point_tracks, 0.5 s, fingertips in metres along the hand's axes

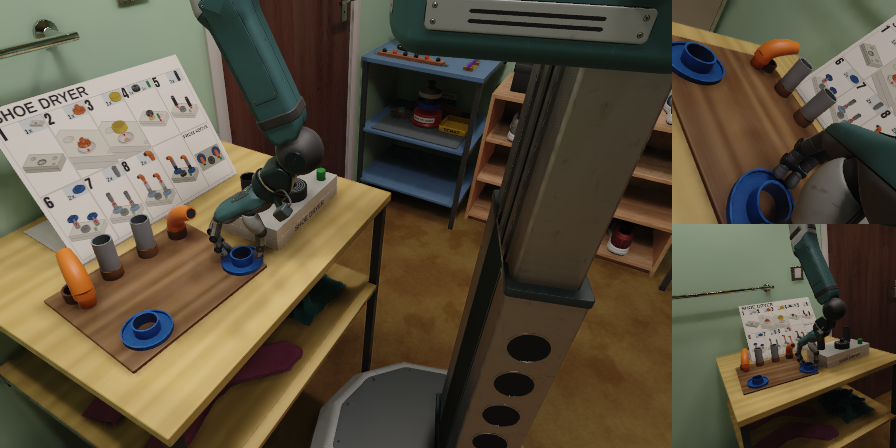R -175 48 845, -2 81 59, -99 -11 12, 46, tips 15 16 124, 24 77 125, 6 78 125. Base. Camera 577, 2 -81 -59
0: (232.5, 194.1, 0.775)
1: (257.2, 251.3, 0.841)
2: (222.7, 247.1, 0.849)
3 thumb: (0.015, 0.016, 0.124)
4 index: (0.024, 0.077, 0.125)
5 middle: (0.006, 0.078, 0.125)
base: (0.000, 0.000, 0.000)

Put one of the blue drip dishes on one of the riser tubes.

0: (233.2, 197.0, 0.778)
1: (255.2, 253.4, 0.845)
2: (225.8, 249.8, 0.852)
3 thumb: (0.015, 0.019, 0.124)
4 index: (0.024, 0.074, 0.125)
5 middle: (0.006, 0.071, 0.125)
